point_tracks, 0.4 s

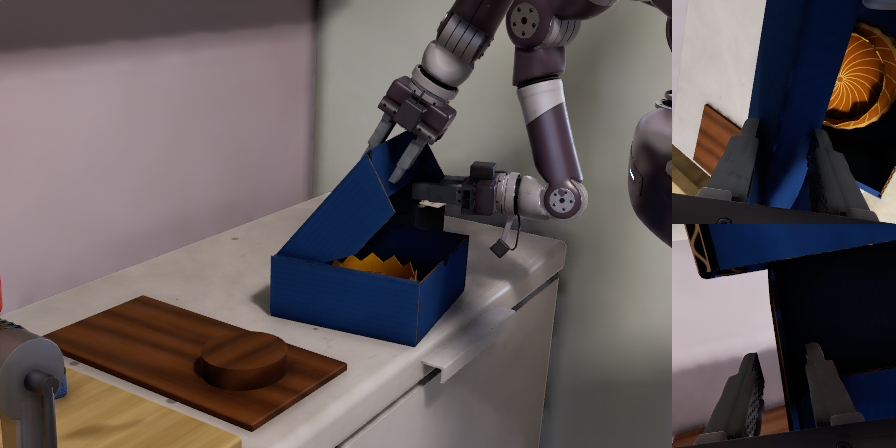R 141 -59 1476, -94 -10 34, -35 30 -89, 35. L 70 -88 1343, -47 76 44, 79 59 -16, 40. Base. Camera 555, 4 -95 -30
0: (496.6, 192.5, 1.435)
1: (427.0, 181.7, 1.501)
2: (417.7, 190.6, 1.451)
10: (425.1, 95.5, 1.290)
11: (399.2, 174.7, 1.338)
12: (366.4, 151.1, 1.348)
base: (0.000, 0.000, 0.000)

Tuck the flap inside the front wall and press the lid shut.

0: (530.5, 195.5, 1.431)
1: (459.2, 184.3, 1.496)
2: (451.0, 193.6, 1.447)
10: (424.3, 96.1, 1.290)
11: (398.2, 175.3, 1.338)
12: (365.6, 152.0, 1.347)
